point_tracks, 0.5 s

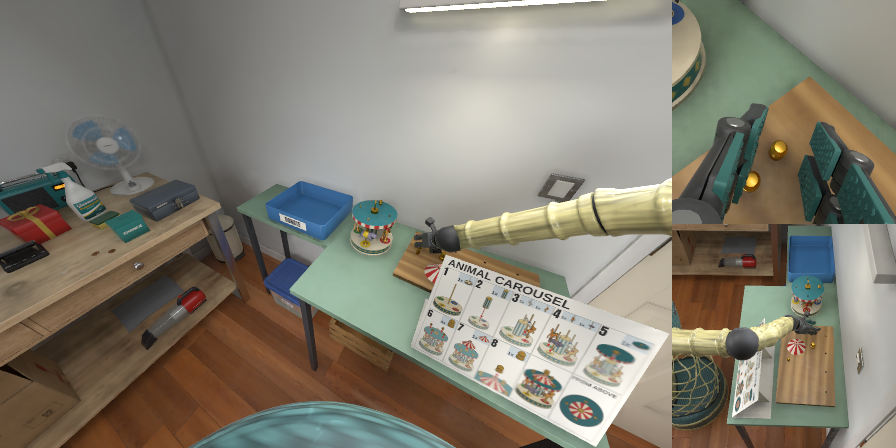R 366 72 941, 0 11 99, 100 -1 0, 38. Camera 711, 0 -78 -62
0: (434.8, 239.1, 0.821)
1: (415.3, 240.3, 0.941)
2: (429.1, 240.2, 0.941)

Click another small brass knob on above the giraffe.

0: (431.5, 239.3, 0.850)
1: (412.9, 240.4, 0.969)
2: (426.3, 240.3, 0.969)
